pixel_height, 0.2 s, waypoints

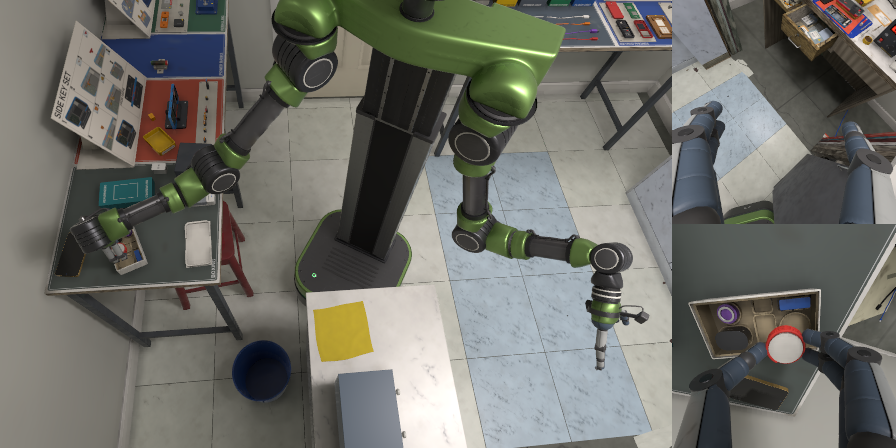R -576 1257 547, 0 100 0, 47 0 -88, 36, tips 0 -26 145, 12 28 146, -12 26 146. L 763 1085 254, 46 77 -45, -63 -7 -77, 126, tips 0 75 145, 12 -74 147, -12 -74 147. Base. Camera 1332, 6 89 46, 100 -6 0

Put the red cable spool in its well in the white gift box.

R119250053500499500485t500508499i500493498m500494499 L610340247500500500500 B500500500
